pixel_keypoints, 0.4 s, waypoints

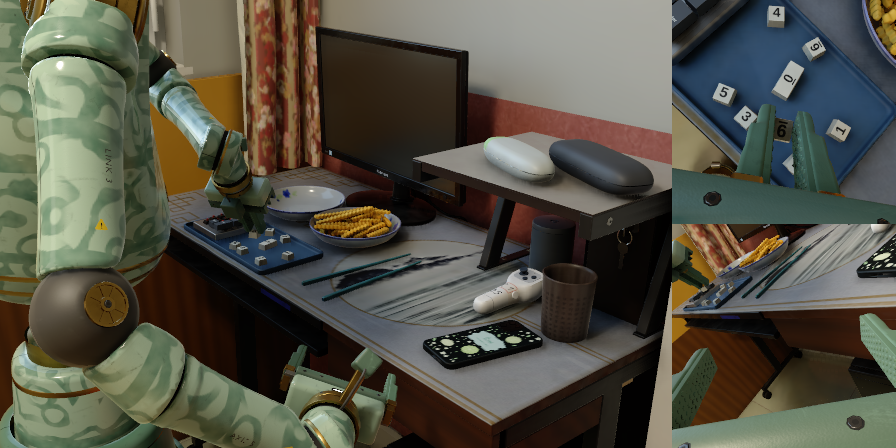R 12 189 1018, 14 -25 96, 95 30 -5, 110. L -152 2 1471, 19 60 78, 94 12 -33, 15. Base. Camera 579, -1 -94 -35

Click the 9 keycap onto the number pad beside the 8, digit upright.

R495783500 L413429516420489522409490512 B500500500
